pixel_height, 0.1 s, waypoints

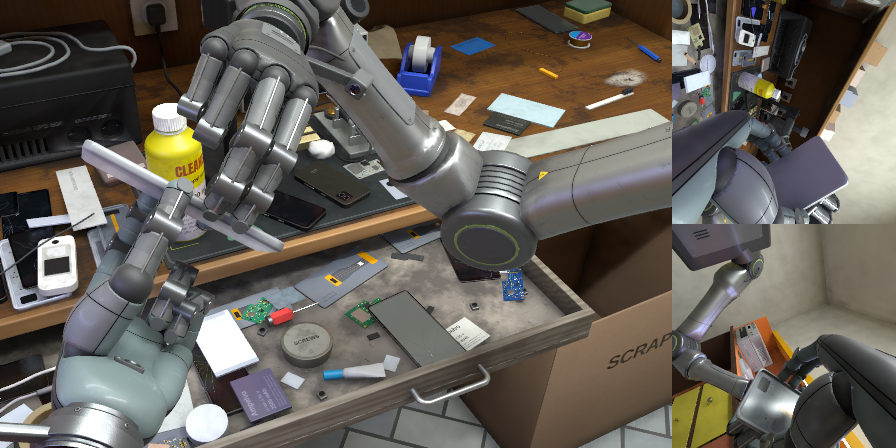R -77 328 453, -41 61 -68, 31 -60 -73, 67, tips 18 13 148, 28 98 149, 7 98 149, -12 50 67, -26 49 61. L -115 320 443, 40 -62 67, 31 -60 -74, 68, tips 19 -13 148, 28 -99 150, 8 -99 149, -12 -51 67, -26 -50 61. Camera 749, 1 60 80, 100 -2 0

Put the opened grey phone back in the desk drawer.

R221206421500500500485t503544490i498476496m500476494r499501499l501500500 L167204429500500500504t500502500i500498500m500498500r501500500l500500500
